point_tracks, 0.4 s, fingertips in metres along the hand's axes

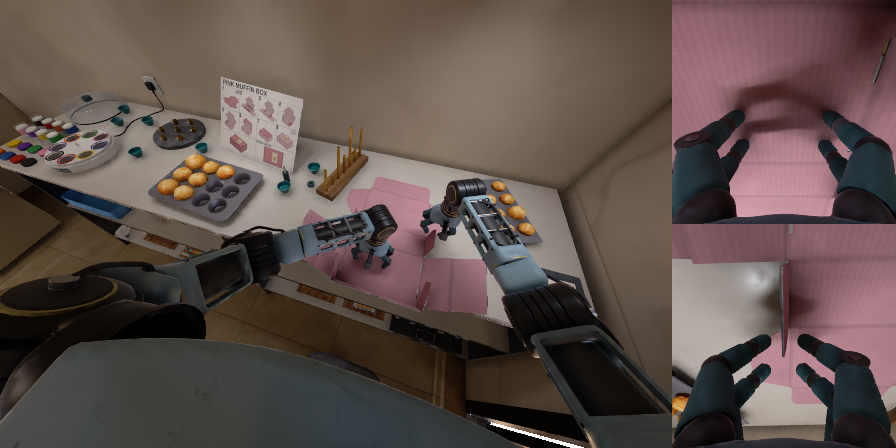R 332 12 752, 7 40 91, -94 -29 20, 26, tips 19 -21 131, 19 22 131, -19 22 131, -19 -23 131. L 117 108 749, 3 51 86, -94 -29 20, 81, tips 19 48 131, 19 -49 131, -19 -48 131, -19 48 131. Base. Head 18 55. Camera 693, 0 -57 -82
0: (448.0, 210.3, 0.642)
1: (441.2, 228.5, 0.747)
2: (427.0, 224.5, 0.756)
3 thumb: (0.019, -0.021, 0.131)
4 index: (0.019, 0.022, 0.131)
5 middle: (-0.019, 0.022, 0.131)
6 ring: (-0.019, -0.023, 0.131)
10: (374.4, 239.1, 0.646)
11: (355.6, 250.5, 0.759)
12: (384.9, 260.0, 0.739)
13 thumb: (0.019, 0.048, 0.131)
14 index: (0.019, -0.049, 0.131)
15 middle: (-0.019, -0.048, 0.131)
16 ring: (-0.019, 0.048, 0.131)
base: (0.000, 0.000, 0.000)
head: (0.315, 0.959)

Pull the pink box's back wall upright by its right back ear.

0: (448.0, 210.2, 0.643)
1: (438.9, 227.8, 0.749)
2: (429.2, 225.0, 0.756)
3 thumb: (0.019, -0.013, 0.131)
4 index: (0.019, 0.014, 0.131)
5 middle: (-0.019, 0.014, 0.131)
6 ring: (-0.019, -0.017, 0.131)
10: (373.8, 240.0, 0.650)
11: (357.2, 251.7, 0.762)
12: (382.1, 259.8, 0.744)
13 thumb: (0.019, 0.046, 0.132)
14 index: (0.019, -0.046, 0.131)
